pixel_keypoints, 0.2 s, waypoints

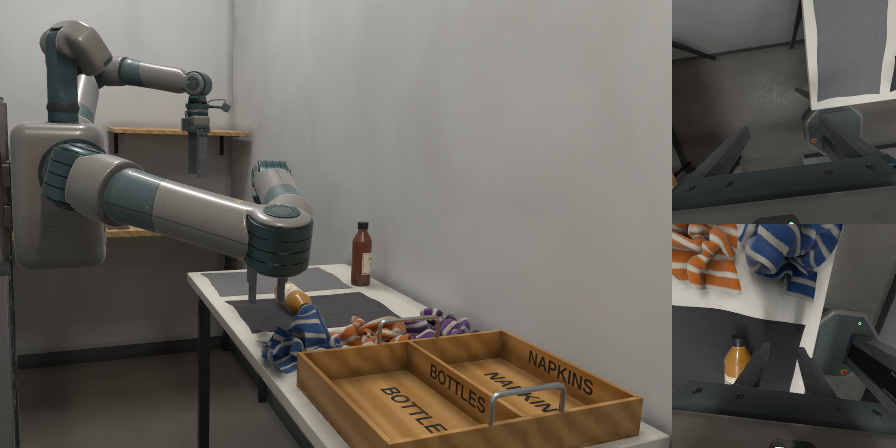R -150 155 1387, -6 97 23, -93 3 -37, 51. L -417 -156 1930, -4 99 15, 40 16 -90, 128. Base. Camera 445, 4 -99 -16

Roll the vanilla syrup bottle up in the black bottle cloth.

R425551496438631488410633491 L361361500366424500356418500 B500499500
